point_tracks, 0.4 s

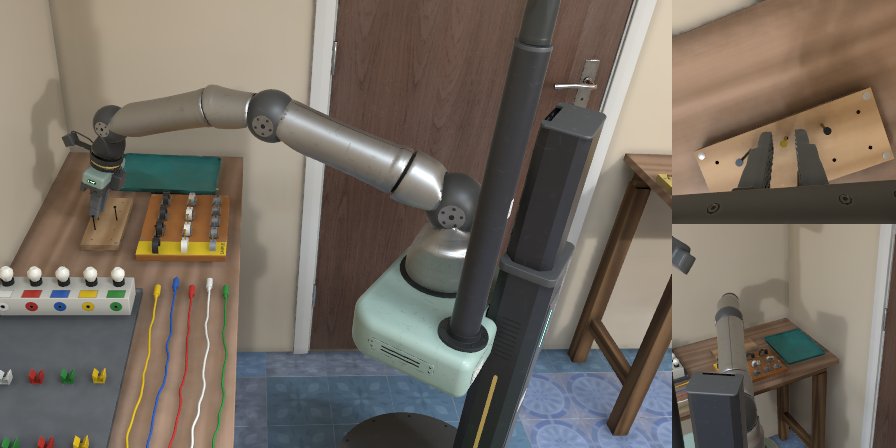R -537 -34 1506, -33 77 54, 17 -51 84, 20. Base. Camera 866, 8 -84 -53
0: (104.1, 163.8, 1.442)
1: (92.0, 212.2, 1.489)
2: (100.4, 203.3, 1.523)
base: (0.000, 0.000, 0.000)

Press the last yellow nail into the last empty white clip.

0: (104.1, 163.4, 1.441)
1: (94.2, 209.5, 1.497)
2: (98.3, 205.0, 1.514)
